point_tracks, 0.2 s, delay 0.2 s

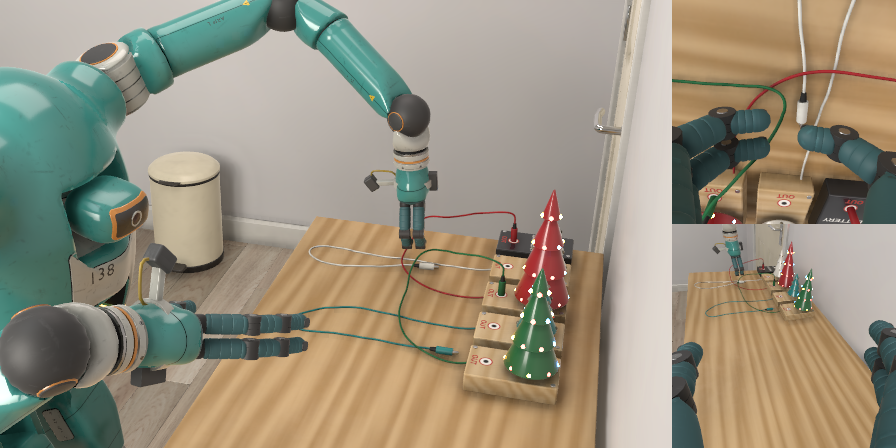R -100 98 962, 58 -2 81, 81 11 -58, 126, tips 0 -75 146, 12 74 147, -12 74 147. L 142 32 1675, 10 90 43, 19 -44 88, 19, tips 0 18 129, 12 -17 130, -12 -17 130. Base. Camera 846, 1 -89 -45
0: (147.8, 333.6, 0.864)
1: (183.9, 308.3, 1.004)
2: (292.6, 333.1, 0.920)
3: (0.000, -0.075, 0.146)
4: (0.012, 0.074, 0.147)
5: (-0.012, 0.074, 0.147)
10: (411.8, 178.3, 1.623)
11: (417.3, 236.2, 1.692)
12: (414.7, 246.1, 1.658)
13: (0.000, 0.018, 0.129)
14: (0.012, -0.017, 0.130)
15: (-0.012, -0.017, 0.130)
base: (0.000, 0.000, 0.000)

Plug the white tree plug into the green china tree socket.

0: (147.9, 333.6, 0.864)
1: (184.0, 308.3, 1.004)
2: (292.6, 333.2, 0.920)
10: (417.3, 184.6, 1.652)
11: (422.0, 242.3, 1.716)
12: (420.7, 249.9, 1.690)
13: (0.000, 0.016, 0.130)
14: (0.012, -0.015, 0.131)
15: (-0.012, -0.015, 0.131)
